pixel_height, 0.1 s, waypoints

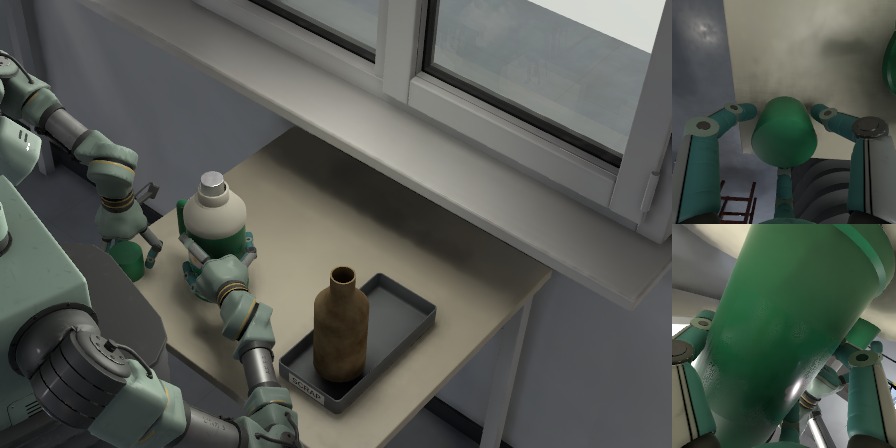R -206 1413 1412, -39 18 90, -92 1 -40, 102, tips 0 -83 143, 30 37 148, -31 34 146. L -363 1479 1444, 0 100 0, 100 0 -10, 70, tips 0 42 146, 37 -22 147, -37 -21 146. Base. Camera 1509, 2 69 72, 100 -3 0

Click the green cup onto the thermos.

R204250092500499501485t497554504i499455494m521454485 L126260028500500500493t500496500i496502500m503502500 B500500500
